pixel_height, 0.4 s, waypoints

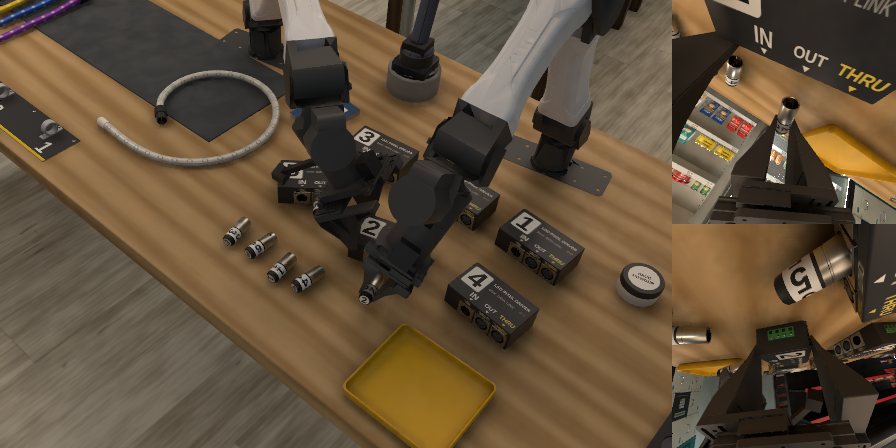R 63 760 710, 56 79 -24, 41 -1 91, 65. L 76 751 588, -50 80 -32, 83 35 -43, 18. Camera 794, 3 73 69, 100 -4 0

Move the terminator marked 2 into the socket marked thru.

R358227034500500500490 L370292040501500499490
